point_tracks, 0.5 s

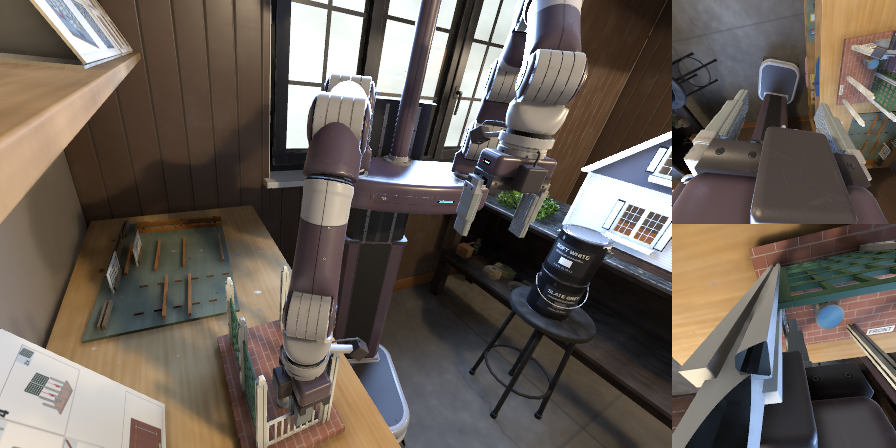R -62 318 515, -12 88 46, -46 -46 76, 14. L 258 5 500, -11 88 46, -98 -3 -17, 94. Base. Camera 1448, 11 -88 -46
0: (303.8, 362.4, 0.459)
1: (302.7, 418.4, 0.502)
2: (295.2, 399.8, 0.528)
10: (517.9, 154.8, 0.445)
11: (458.5, 224.7, 0.491)
12: (519.9, 226.8, 0.510)
base: (0.000, 0.000, 0.000)

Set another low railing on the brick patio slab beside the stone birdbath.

0: (305.8, 337.6, 0.435)
1: (304.4, 398.7, 0.478)
2: (296.5, 380.2, 0.504)
10: (517.6, 154.4, 0.446)
11: (458.3, 224.3, 0.491)
12: (519.6, 226.5, 0.511)
